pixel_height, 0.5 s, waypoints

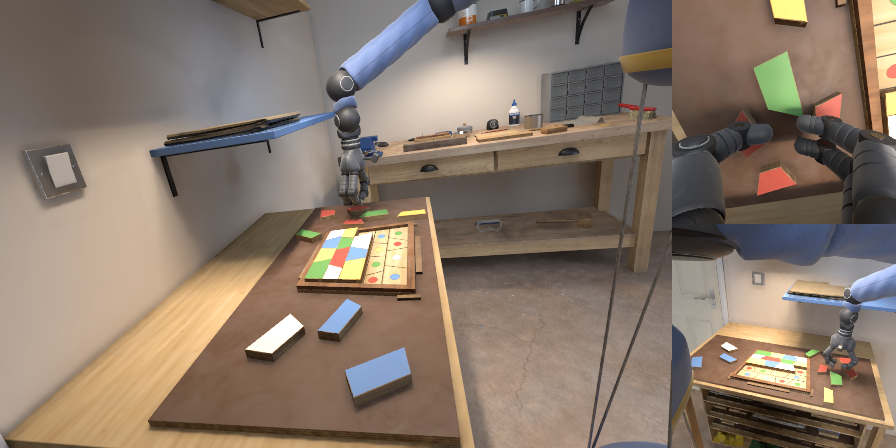R 24 319 1106, -1 100 0, -45 0 -90, 26, tips 0 -25 159, 15 24 160, -15 24 161. Base. Camera 388, -5 32 94, 99 16 0

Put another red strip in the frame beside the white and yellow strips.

R357200069501479500522t500489500i500511500m500511500 B500500499
